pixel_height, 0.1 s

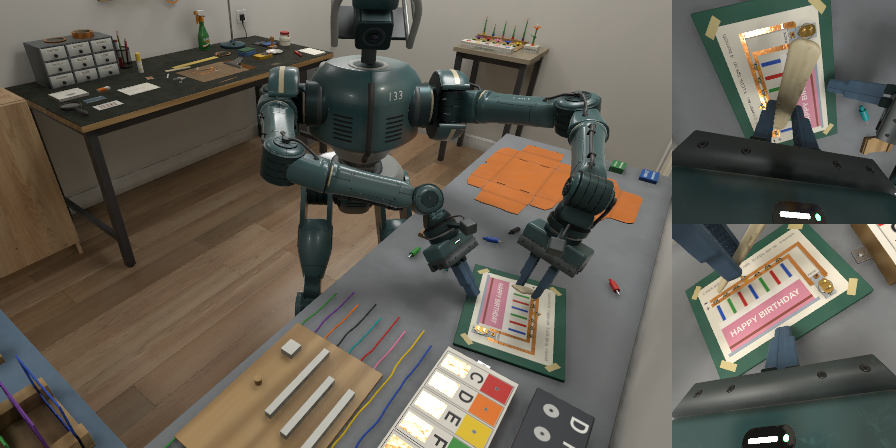R 295 612 656, 48 73 -49, -71 1 -70, 0. L 387 564 618, -21 98 -5, -64 -10 76, 23. Base. Camera 635, 2 57 82, 100 -3 0

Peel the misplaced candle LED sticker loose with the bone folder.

R471292016501500501500 L529285073495518503477 B500500500
